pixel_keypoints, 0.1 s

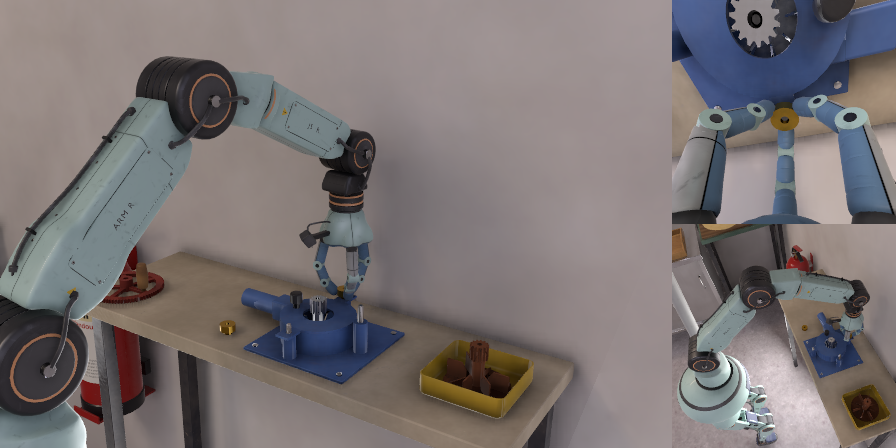R 17 114 1329, 0 95 32, -23 -31 92, 22, tips 0 -19 147, 18 7 146, -15 11 146. Base. Camera 606, 0 -95 -32

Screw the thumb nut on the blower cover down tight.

R509498499508598504508589495t500513494i480496491m513485491 B500500500
